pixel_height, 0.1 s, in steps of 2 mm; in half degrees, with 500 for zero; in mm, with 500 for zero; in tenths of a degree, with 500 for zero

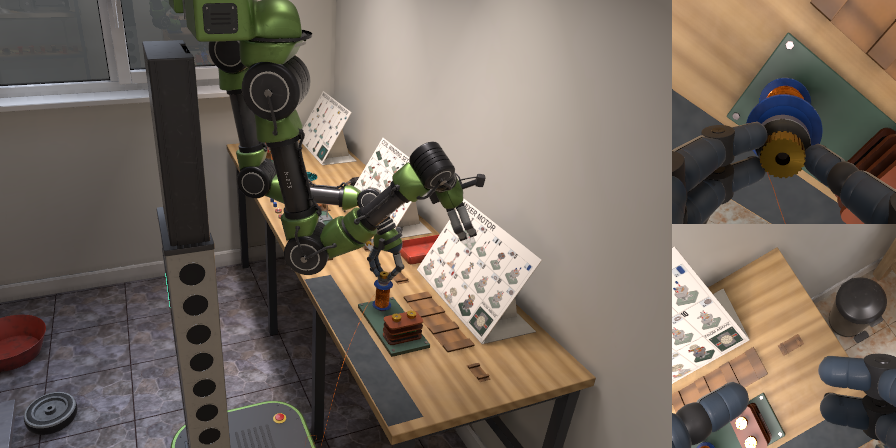R 328 621 1165, 50 87 2, -8 7 -99, 38, tips 0 -28 129, 12 27 131, -12 27 131. L 175 929 1448, -2 100 0, 80 2 -60, 22, tips 0 21 144, 12 -19 146, -12 -18 145. Base. Camera 1074, 1 47 88, 100 -3 0

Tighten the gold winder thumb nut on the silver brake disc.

R467229227500500500501t500500500i500500500m500500500 L384272073500477498485t500488496i500510497m500508498 B500500500
